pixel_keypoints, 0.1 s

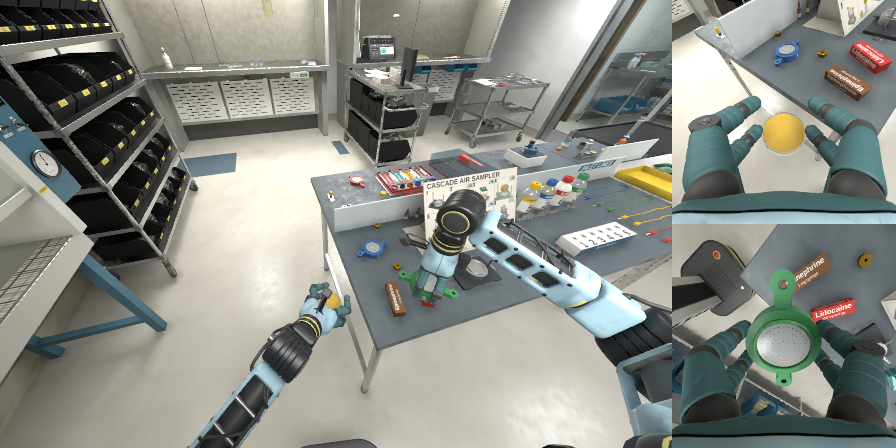R 224 143 552, 0 74 67, 46 -60 66, 64, tips 19 -41 131, 19 40 131, -19 40 131, -19 -41 131. L -7 199 609, 36 -16 92, 85 45 -26, 48, tips 19 32 131, 19 -32 131, -19 -32 131, -19 33 131. Base. Camera 698, 0 -74 -67

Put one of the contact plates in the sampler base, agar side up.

R605537499588602508593570491t499515499i502474495m502473495r502527495 L476645500508619498485597501t500500500i500500500m500515496r500484497 B490453524
